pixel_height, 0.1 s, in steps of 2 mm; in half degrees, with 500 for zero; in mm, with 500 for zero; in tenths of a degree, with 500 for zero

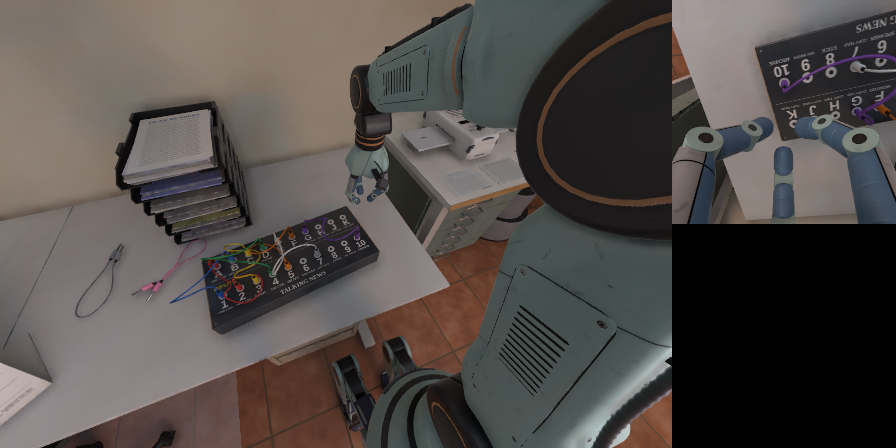R 68 409 415, 0 100 0, -96 0 28, 23, tips 0 -19 147, 17 10 146, -17 9 147. Base. Camera 1394, 0 79 62, 100 0 0

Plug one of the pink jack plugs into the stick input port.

R361195492500500500499i500500500m500500500 B500510500
